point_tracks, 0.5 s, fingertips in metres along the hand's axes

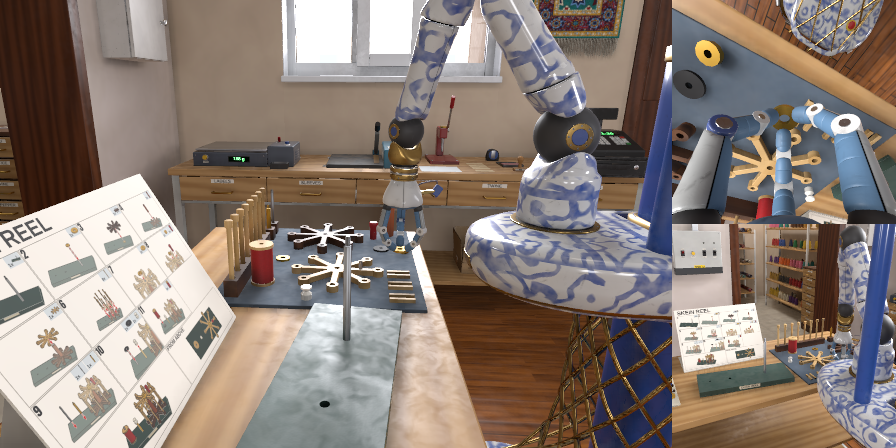R 145 45 1050, -1 96 29, -11 28 -95, 19, tips 0 -15 145, 17 9 145, -16 9 145. Base. Camera 405, 0 -96 -28
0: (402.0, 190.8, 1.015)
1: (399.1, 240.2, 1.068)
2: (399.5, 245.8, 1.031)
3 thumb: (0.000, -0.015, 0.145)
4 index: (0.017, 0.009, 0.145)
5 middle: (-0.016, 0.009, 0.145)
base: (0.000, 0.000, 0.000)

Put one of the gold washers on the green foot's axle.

0: (392.9, 155.2, 0.916)
1: (390.0, 212.5, 0.962)
2: (390.0, 215.6, 0.940)
3 thumb: (0.000, -0.002, 0.138)
4 index: (-0.002, -0.001, 0.134)
5 middle: (0.002, -0.001, 0.134)
